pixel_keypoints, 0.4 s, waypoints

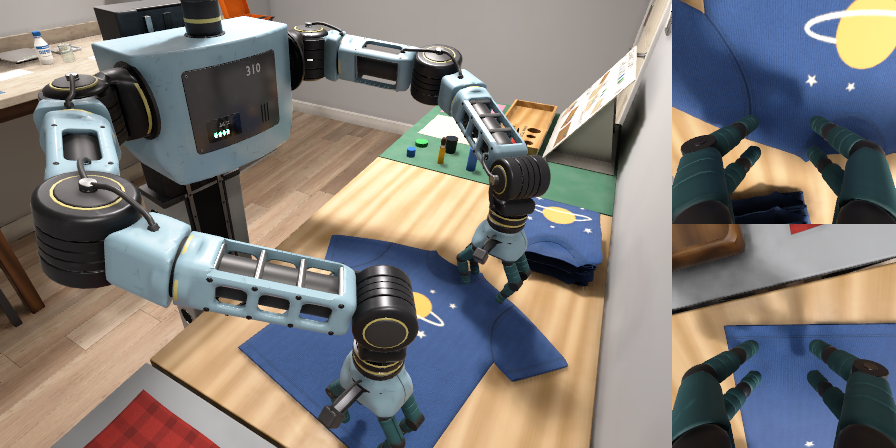R 48 265 561, 0 81 59, -74 -40 55, 50, tips 19 -33 131, 19 33 131, -19 33 131, -19 -33 131. L 280 107 770, 0 81 59, -74 -40 55, 50, tips 19 33 131, 19 -33 131, -19 -33 131, -19 33 131. Base. Camera 584, 0 -81 -58

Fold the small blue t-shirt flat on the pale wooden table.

R538730532554834526513780529t500500500i500500500m500500500r500500500 L661529525631592520663616525t500500500i500500500m500500500r500500500 B500500500
